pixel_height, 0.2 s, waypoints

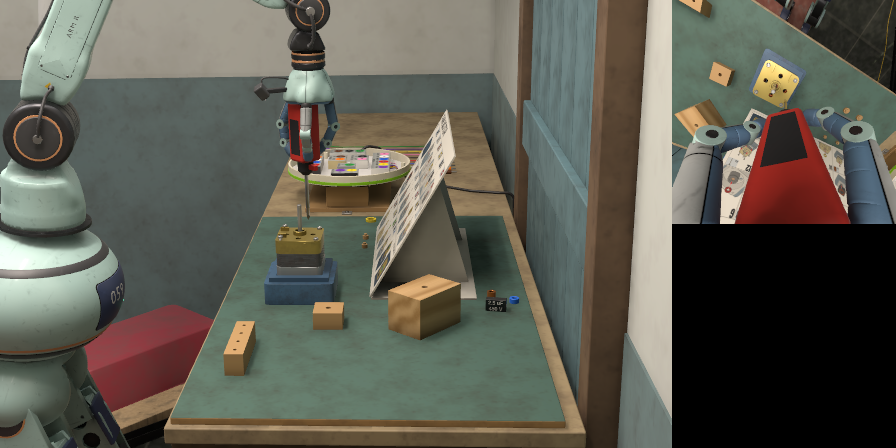R -57 420 1816, -1 100 1, 10 -1 99, 38, tips 0 -27 145, 34 11 146, -11 16 144. Base. Camera 693, -1 29 96, 100 2 0

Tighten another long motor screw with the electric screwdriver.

R287150273500528501486t500538475i445476455m534471460 B500501500
